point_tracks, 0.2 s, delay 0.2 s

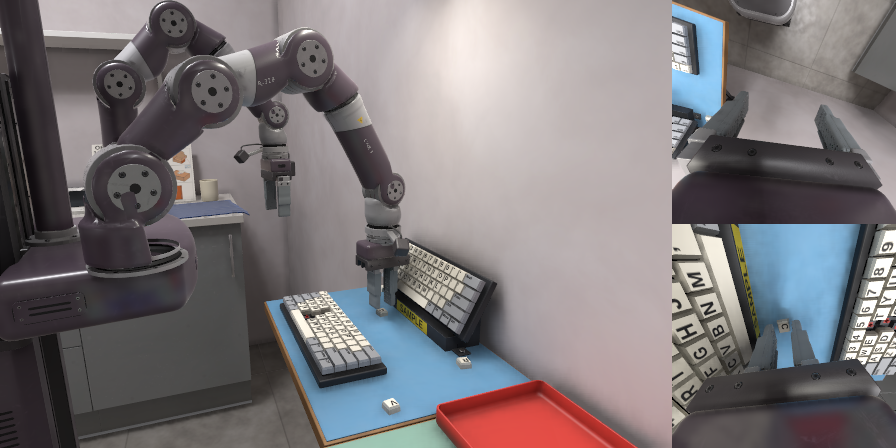R 92 151 843, 1 98 22, -90 10 -42, 24. L -146 -40 1050, 2 97 22, -44 -19 88, 94. Base. Camera 369, -2 -97 -22
0: (381.8, 240.4, 0.817)
1: (390.3, 296.5, 0.852)
2: (371.7, 300.4, 0.834)
10: (274.1, 158.4, 1.023)
11: (269.6, 203.5, 1.100)
12: (283.9, 210.8, 0.999)
base: (0.000, 0.000, 0.000)

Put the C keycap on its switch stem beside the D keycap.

0: (381.4, 244.6, 0.819)
1: (390.0, 300.3, 0.854)
2: (371.4, 304.4, 0.836)
10: (274.3, 158.5, 1.023)
11: (269.7, 203.6, 1.100)
12: (284.1, 210.9, 1.000)
